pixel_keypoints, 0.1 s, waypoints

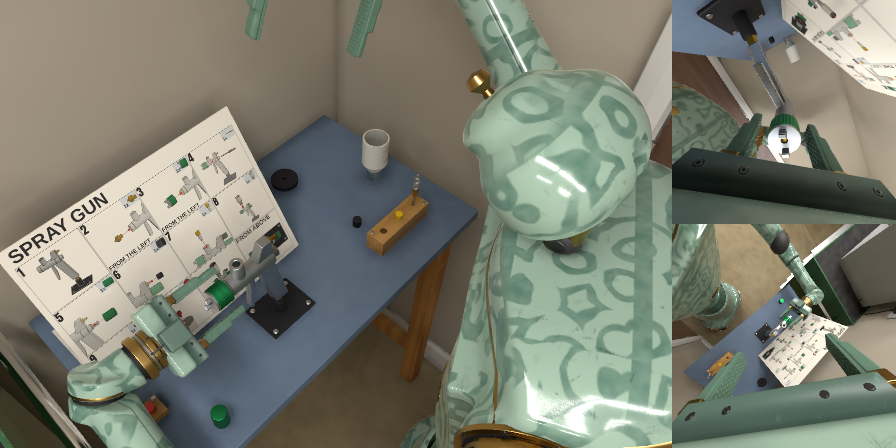R -30 -200 613, -28 83 49, -87 0 -50, 110. L -169 103 862, 69 -57 45, -57 -81 -15, 60. Base. Camera 905, 0 -63 -78

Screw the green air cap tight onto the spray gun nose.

R503093501523233501414201500 L319680499370570500402633499 B500500500
